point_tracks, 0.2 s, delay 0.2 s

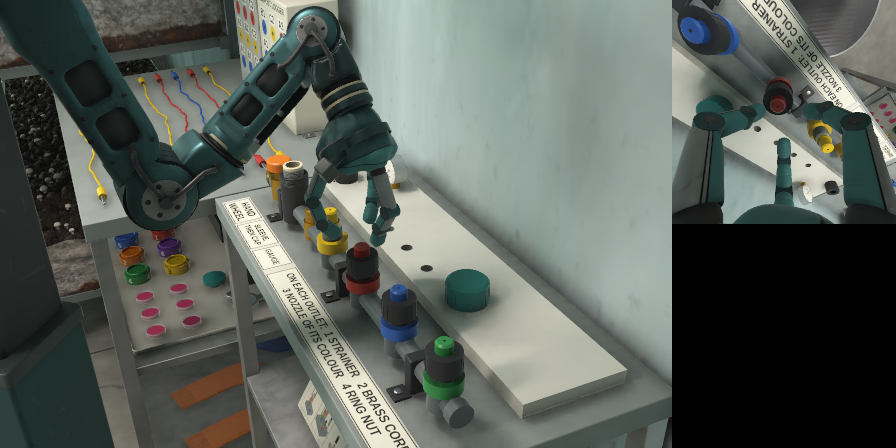R 31 2 988, 6 87 49, -60 -36 72, 50, tips 0 -34 152, 29 17 152, -29 17 152. Base. Camera 1468, -5 -87 -48
0: (355.2, 138.9, 0.929)
1: (376.4, 234.5, 0.963)
2: (342.8, 214.8, 1.013)
3: (0.000, -0.034, 0.152)
4: (0.029, 0.017, 0.152)
5: (-0.029, 0.017, 0.152)
base: (0.000, 0.000, 0.000)

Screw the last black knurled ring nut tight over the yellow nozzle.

0: (350.2, 106.6, 1.011)
1: (373.7, 194.0, 1.048)
2: (335.2, 181.2, 1.090)
4: (0.030, 0.017, 0.152)
5: (-0.030, 0.017, 0.152)
